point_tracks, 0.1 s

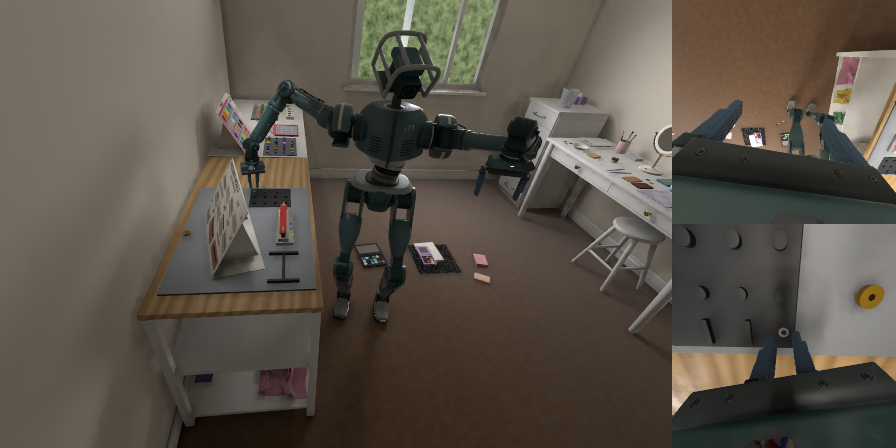R -412 -195 1682, -8 81 59, -93 16 -34, 22. L 505 -96 1057, -7 81 59, -99 -13 6, 110. Base. Camera 906, 7 -81 -59
0: (251.4, 162.3, 1.612)
1: (257.2, 183.7, 1.690)
2: (248.7, 184.6, 1.675)
10: (509.7, 157.5, 0.987)
11: (474.4, 190.1, 1.061)
12: (516.5, 195.2, 1.053)
base: (0.000, 0.000, 0.000)

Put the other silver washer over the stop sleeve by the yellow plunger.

0: (251.3, 164.9, 1.619)
1: (257.3, 186.0, 1.696)
2: (248.8, 187.0, 1.682)
10: (509.6, 157.5, 0.987)
11: (474.4, 190.1, 1.061)
12: (516.5, 195.2, 1.053)
